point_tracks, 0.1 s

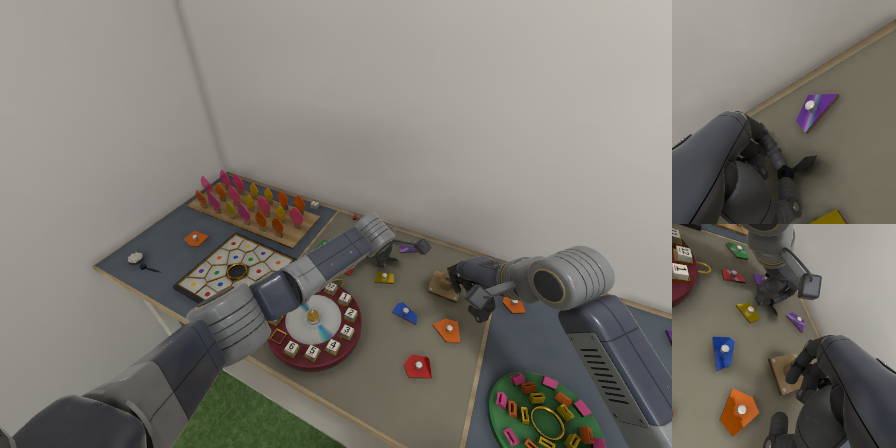R 248 152 613, 1 75 67, -29 -63 72, 18, tips 16 24 106, 17 70 108, 6 43 74, -10 40 66, -21 39 60. L 125 90 837, 4 70 71, -29 69 -66, 3, tips 18 -33 106, 18 -58 108, 6 -44 65, -9 -41 58, -21 -40 52. Base. Camera 1412, -2 -75 -66
0: (481.4, 260.1, 0.533)
1: (469.0, 309.8, 0.600)
2: (457.6, 293.7, 0.627)
3: (0.016, 0.024, 0.106)
4: (0.017, 0.070, 0.108)
5: (0.006, 0.043, 0.074)
6: (-0.010, 0.040, 0.066)
7: (-0.021, 0.039, 0.060)
10: (385.8, 225.4, 0.751)
11: (381.4, 260.3, 0.829)
12: (383.1, 253.7, 0.844)
13: (0.018, -0.033, 0.106)
14: (0.018, -0.058, 0.108)
15: (0.006, -0.044, 0.065)
16: (-0.009, -0.041, 0.058)
17: (-0.021, -0.040, 0.052)
base: (0.000, 0.000, 0.000)

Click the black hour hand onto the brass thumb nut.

0: (481.3, 260.1, 0.533)
1: (469.0, 309.9, 0.599)
2: (457.4, 293.6, 0.627)
4: (0.018, 0.071, 0.108)
5: (0.006, 0.044, 0.073)
10: (379.0, 225.9, 0.726)
11: (375.2, 261.4, 0.805)
12: (377.0, 255.5, 0.818)
13: (0.017, -0.034, 0.105)
14: (0.018, -0.054, 0.106)
15: (0.006, -0.044, 0.066)
16: (-0.010, -0.042, 0.058)
